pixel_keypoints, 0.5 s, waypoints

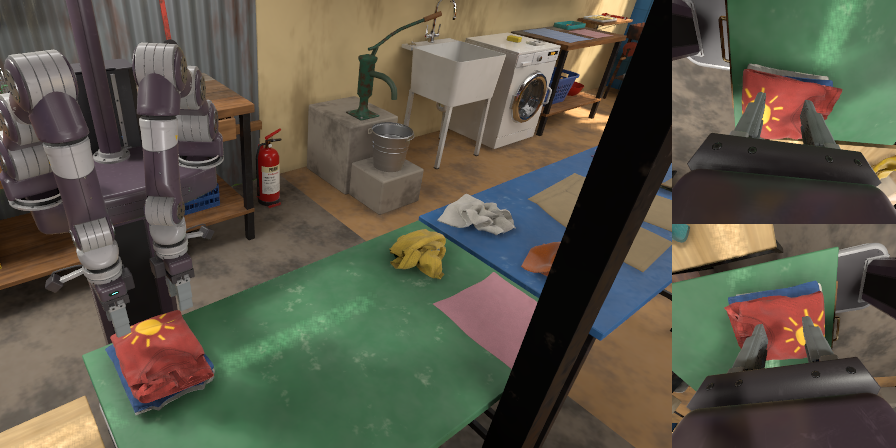R -458 205 1012, -2 86 52, -61 -42 68, 50. L -350 164 1081, -2 87 50, 61 41 -68, 50. Base. Camera 1709, 6 -84 -55

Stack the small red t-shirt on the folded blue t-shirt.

R272570443289655451278624451 L345531451359613458345586458 B500500500
